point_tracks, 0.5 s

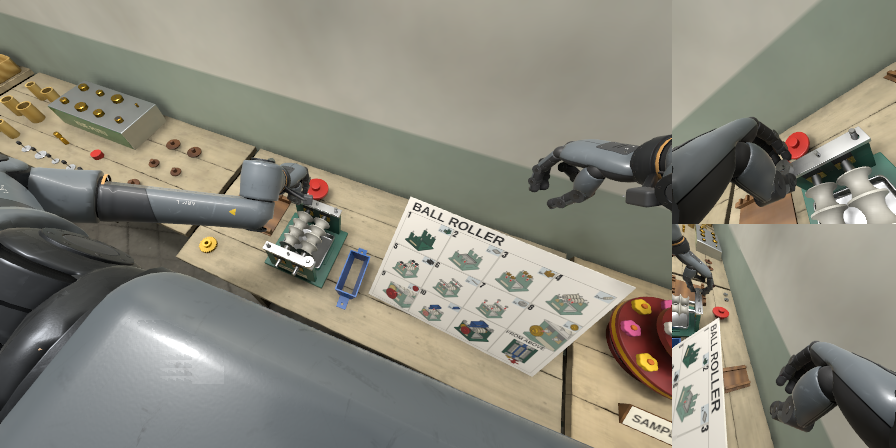R 374 -55 490, 1 50 87, -29 -83 48, 21, tips 17 28 123, 25 66 125, 6 65 125, -13 40 67. L -98 -74 737, 0 49 87, -26 84 -47, 21, tips 18 -33 122, 25 -68 124, 6 -72 125, -13 -40 59. Base. Head 22 60. Camera 1546, 0 -50 -87
0: (603.2, 140.5, 0.386)
1: (554.8, 201.0, 0.480)
2: (539.5, 182.9, 0.500)
3: (0.017, 0.028, 0.123)
4: (0.025, 0.066, 0.125)
5: (0.006, 0.065, 0.125)
6: (-0.013, 0.040, 0.067)
10: (292.4, 164.7, 0.633)
11: (295.8, 201.2, 0.728)
12: (300.7, 189.0, 0.747)
13: (0.018, -0.033, 0.122)
14: (0.025, -0.068, 0.124)
15: (0.006, -0.072, 0.125)
16: (-0.013, -0.040, 0.059)
base: (0.000, 0.000, 0.000)
head: (0.379, 1.051)

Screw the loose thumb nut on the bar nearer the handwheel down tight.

0: (603.1, 140.5, 0.386)
1: (554.7, 201.1, 0.480)
2: (539.3, 182.9, 0.500)
6: (-0.013, 0.040, 0.066)
10: (292.6, 162.3, 0.637)
11: (295.4, 200.1, 0.730)
12: (301.2, 185.9, 0.753)
13: (0.017, -0.025, 0.123)
14: (0.026, -0.069, 0.125)
15: (0.006, -0.069, 0.125)
16: (-0.013, -0.040, 0.066)
